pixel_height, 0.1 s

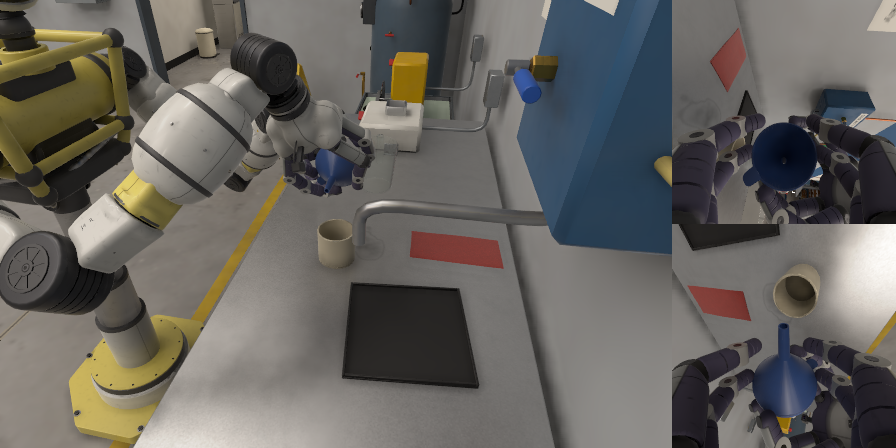R -4 469 850, 35 85 39, -93 29 20, 67, tips 29 -48 233, 29 44 233, -29 67 235, -29 -66 235. L 17 462 906, 62 5 -78, 8 -100 -1, 66, tips 29 48 233, 29 -43 233, -29 -64 234, -29 66 235. Camera 661, -1 58 81, 100 1 0

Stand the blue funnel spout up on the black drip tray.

R336175193500500500499t500500500i500500500m500486499r500514499 L345161199500500500516t500511501i500487502m500504500r500495500
